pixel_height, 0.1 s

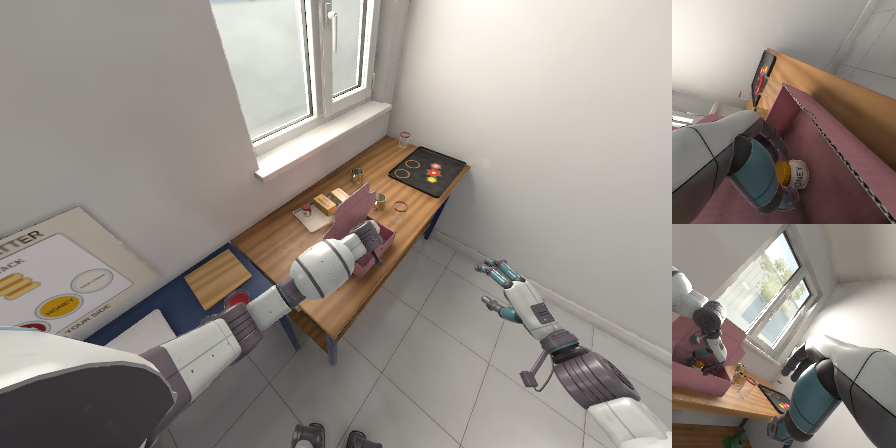R 421 584 292, -12 67 73, -19 -74 64, 74, tips 21 11 153, 30 105 155, 6 105 154. L 93 753 590, -40 85 34, -65 0 -76, 54, tips 21 -21 153, 30 -95 155, 6 -95 155. Base. Head 11 48. Camera 803, 0 75 66, 100 0 0

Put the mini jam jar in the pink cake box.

R485283219500500500501t500500500i500500500m500500500 L358232086500500500501t500500500i500499500m500501500
